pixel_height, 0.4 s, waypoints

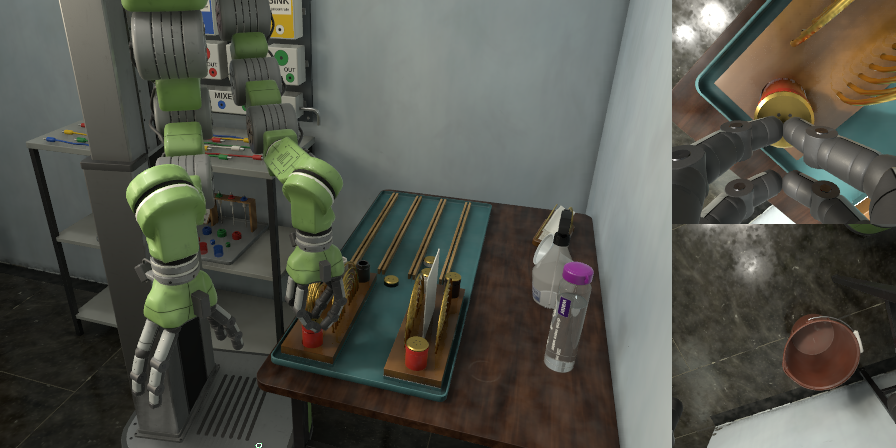R -210 544 644, 0 100 1, 61 0 79, 126, tips 18 -74 147, 18 74 147, -18 74 147, -18 -74 147. L -38 606 834, 0 100 0, 90 0 44, 0, tips 18 6 146, 18 -8 147, -18 -8 146, -18 7 146. Base. Camera 698, 0 45 89, 100 1 0

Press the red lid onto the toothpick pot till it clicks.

R190362155i500500500m500500500 L315324078t500494498i500509496m500509497r500491497 B500500500
